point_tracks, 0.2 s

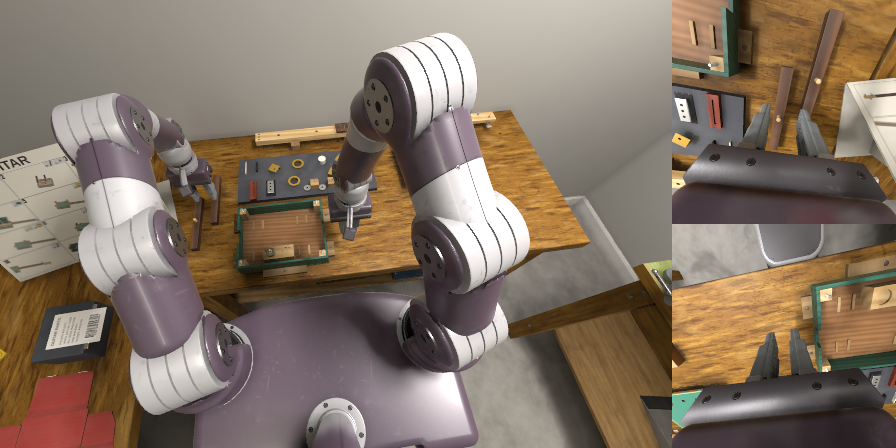R 32 6 757, 0 48 88, -99 12 -6, 20. L -375 -83 836, 0 49 87, -99 11 -6, 38. Base. Camera 778, 0 -48 -88
0: (349.0, 200.1, 0.652)
1: (354.8, 224.5, 0.758)
2: (339.6, 226.3, 0.756)
10: (184.9, 165.9, 0.732)
11: (193.5, 194.9, 0.834)
12: (214.2, 192.7, 0.838)
base: (0.000, 0.000, 0.000)

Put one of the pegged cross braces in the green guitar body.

0: (348.8, 200.1, 0.652)
1: (354.7, 224.4, 0.759)
2: (339.5, 226.3, 0.756)
10: (189.9, 170.4, 0.754)
11: (197.8, 197.7, 0.858)
12: (217.8, 195.5, 0.861)
